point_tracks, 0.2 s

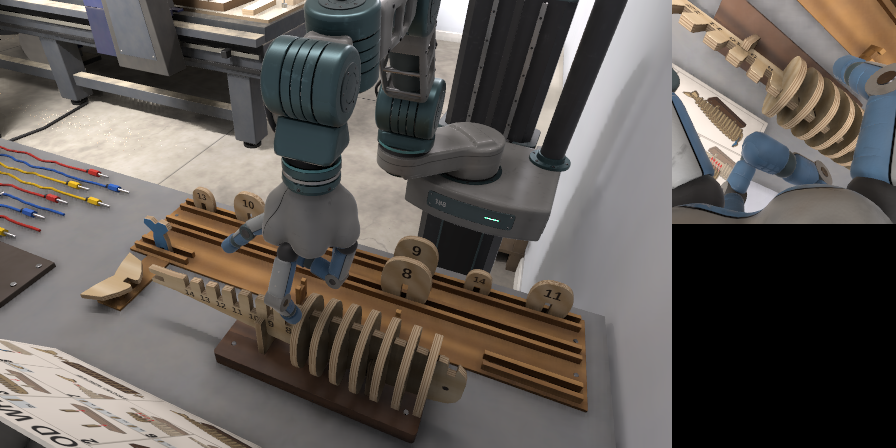R -31 82 540, -4 80 60, 87 32 -37, 84, tips 0 -126 136, 73 0 158, 0 -23 98, -38 0 158. Base. Camera 578, 3 -78 -63
0: (310.3, 210.6, 0.468)
1: (275.5, 273.9, 0.560)
2: (346.4, 305.8, 0.521)
3: (0.000, -0.126, 0.136)
4: (0.073, 0.000, 0.158)
5: (0.000, -0.023, 0.098)
6: (-0.038, 0.000, 0.158)
base: (0.000, 0.000, 0.000)

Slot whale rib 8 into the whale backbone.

0: (333.1, 197.4, 0.491)
1: (303.9, 254.2, 0.593)
2: (359.6, 295.7, 0.536)
4: (0.072, 0.000, 0.158)
5: (0.000, -0.024, 0.099)
